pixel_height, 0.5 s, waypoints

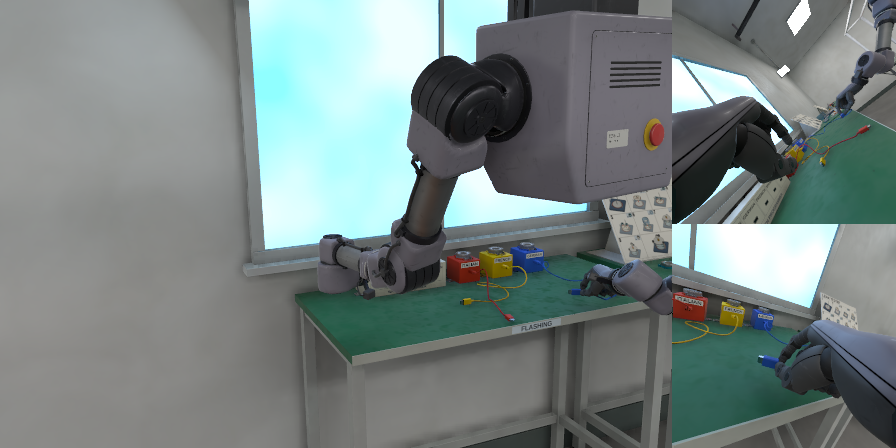R 630 528 1471, -25 81 54, 30 -46 84, 0, tips 23 54 118, 22 68 124, 5 36 72, -11 32 67, -26 32 62. L 172 440 1410, 63 62 47, -58 78 -24, 9, tips 15 -29 124, 22 -63 126, 5 -43 74, -11 -40 66, -27 -38 60. Base. Camera 555, -1 21 98, 100 4 0

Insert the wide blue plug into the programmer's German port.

R573280062488509512500t500506497i499487496m500500500r500501500l500500500 L411276115500500500501t499500500i500500500m500500500r500500500l500500499 B500500500
